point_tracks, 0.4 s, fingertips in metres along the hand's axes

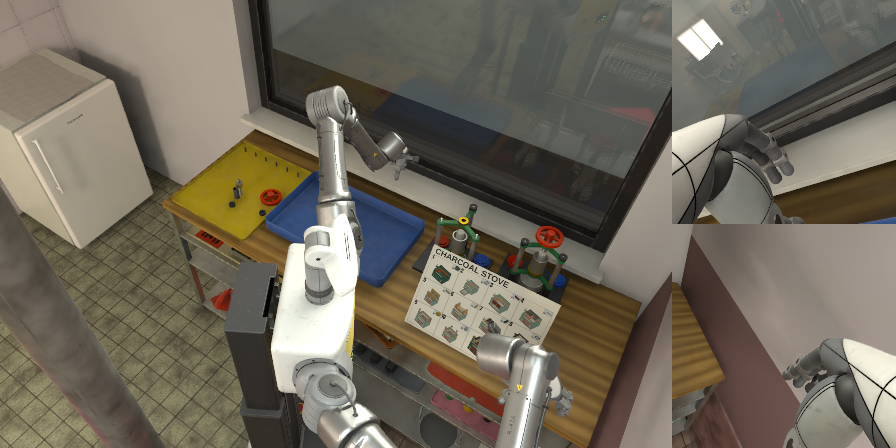R 426 383 1206, 1 68 74, 100 6 -6, 104, tips 9 -10 133, 25 112 135, 6 113 135, -11 113 131. L 235 -195 2037, 1 68 73, -30 70 -65, 43, tips 14 -21 134, 25 -80 136, 7 -81 135, -11 -43 71. Base. Camera 2407, -1 -67 -74
0: (544.0, 371.5, 1.117)
1: (500.4, 395.4, 1.209)
2: (557.7, 399.6, 1.202)
3 thumb: (0.009, -0.010, 0.133)
4 index: (0.025, 0.112, 0.135)
5 middle: (0.006, 0.113, 0.135)
6 ring: (-0.011, 0.113, 0.131)
10: (400.7, 145.2, 1.949)
11: (396.3, 176.0, 2.017)
12: (400.1, 165.1, 2.057)
13 thumb: (0.014, -0.021, 0.134)
14 index: (0.025, -0.080, 0.136)
15 middle: (0.007, -0.081, 0.135)
16 ring: (-0.011, -0.043, 0.071)
base: (0.000, 0.000, 0.000)

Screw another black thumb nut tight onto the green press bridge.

0: (544.2, 371.3, 1.118)
1: (500.6, 395.2, 1.210)
2: (557.9, 399.4, 1.202)
5 middle: (0.007, 0.113, 0.135)
10: (391.5, 158.6, 2.021)
11: (389.9, 188.2, 2.088)
12: (388.8, 176.9, 2.131)
13 thumb: (0.013, -0.022, 0.134)
15 middle: (0.007, -0.080, 0.135)
